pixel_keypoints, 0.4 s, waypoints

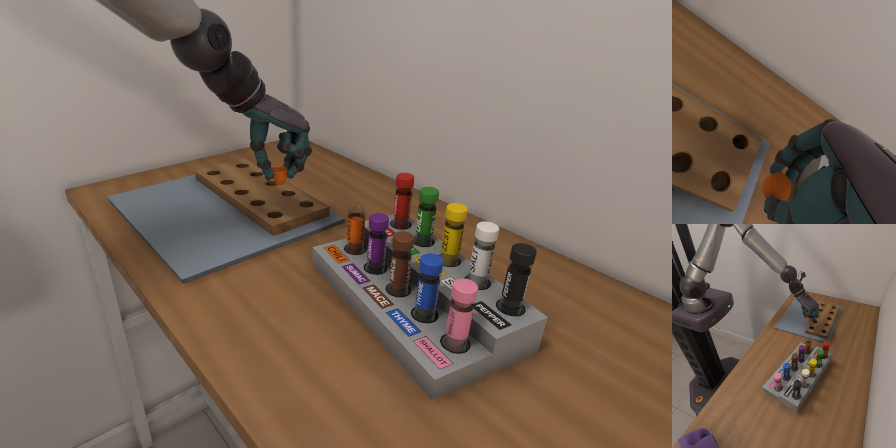R -90 -89 786, -2 88 48, 83 -25 49, 19, tips 16 27 124, 25 62 125, 5 61 125, -10 43 56, -22 42 51. Base. Camera 435, 2 -88 -48

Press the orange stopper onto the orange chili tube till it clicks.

R504308412495430422509425415t503528490i497484494m500487494r500499501l500500500 B500500500
